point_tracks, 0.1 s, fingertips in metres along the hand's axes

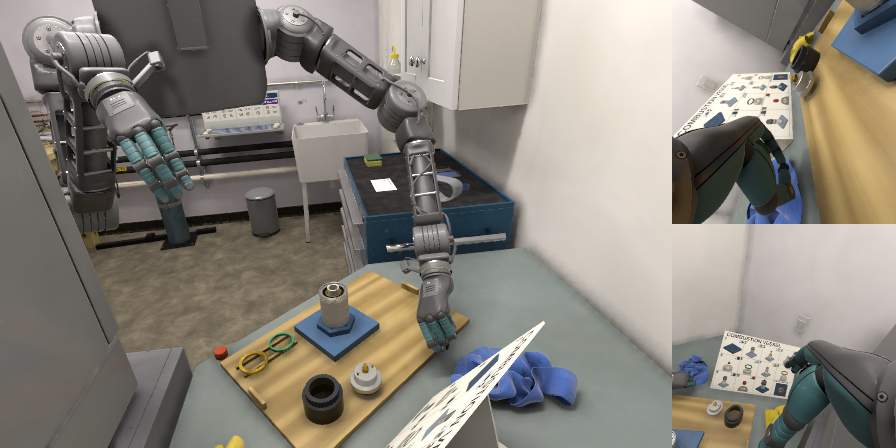R -225 -65 541, 40 82 41, 42 23 -88, 96, tips 15 -12 123, 21 106 124, 4 106 125, -13 107 122. L 217 244 732, 40 92 -1, 52 -22 82, 2, tips 17 -33 107, 18 -57 108, 7 -44 67, -10 -41 60. Base. Camera 589, -7 -90 -43
0: (126.6, 98.4, 0.492)
1: (176.6, 173.4, 0.592)
2: (181.3, 183.3, 0.490)
3 thumb: (0.015, -0.012, 0.123)
4 index: (0.021, 0.106, 0.124)
5 middle: (0.004, 0.106, 0.125)
6 ring: (-0.013, 0.107, 0.122)
10: (421.6, 291.4, 0.733)
11: (447.6, 345.2, 0.741)
12: (444.4, 350.8, 0.723)
13 thumb: (0.017, -0.033, 0.107)
14 index: (0.018, -0.057, 0.108)
15 middle: (0.007, -0.044, 0.067)
16 ring: (-0.010, -0.041, 0.060)
base: (0.000, 0.000, 0.000)

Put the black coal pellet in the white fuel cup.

0: (126.6, 98.2, 0.492)
1: (176.6, 173.3, 0.592)
2: (181.3, 183.3, 0.490)
10: (420.7, 283.6, 0.736)
11: (437.4, 339.7, 0.749)
12: (435.1, 344.1, 0.732)
13 thumb: (0.018, -0.037, 0.105)
14 index: (0.019, -0.054, 0.107)
